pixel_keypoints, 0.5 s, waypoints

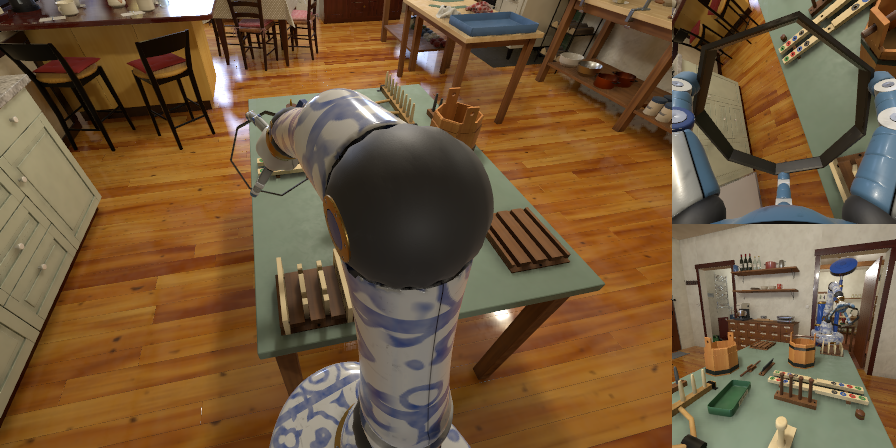R -139 -154 713, -30 -7 95, 51 83 23, 142, tips 0 -95 138, 82 47 138, -83 47 137. Base. Camera 730, 0 -69 -72

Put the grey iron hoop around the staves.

R445384499t501532510i459474511m540474512 B484464493
